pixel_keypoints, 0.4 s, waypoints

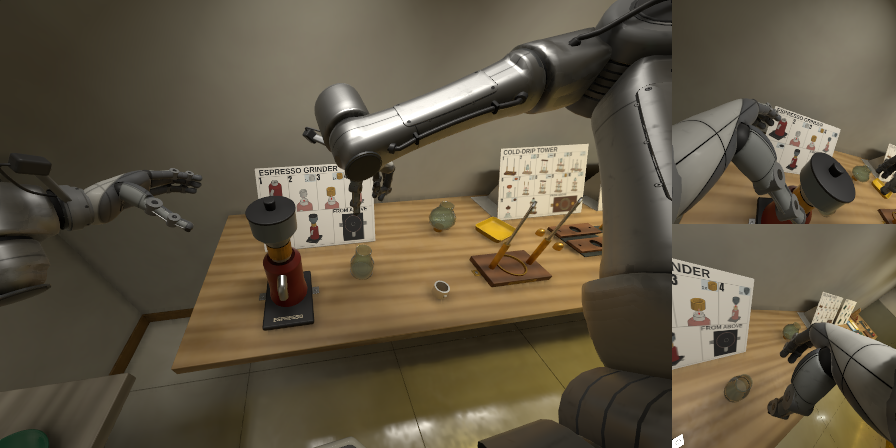R 74 -55 536, 0 78 63, 70 -45 56, 71, tips 12 8 134, 26 95 136, 6 95 135, -11 43 71. L -280 -49 444, 82 18 55, 34 62 -71, 104, tips 7 24 127, 25 -124 127, 7 -125 127, -11 -127 123. Base. Head -13 39. Camera 609, 0 -77 -63

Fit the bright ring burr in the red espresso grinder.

R535391500517477496542453504t500496500i500501500m500502500r500500500 L320513625389531571388478560t500500499i500498499m500498500 B500500500
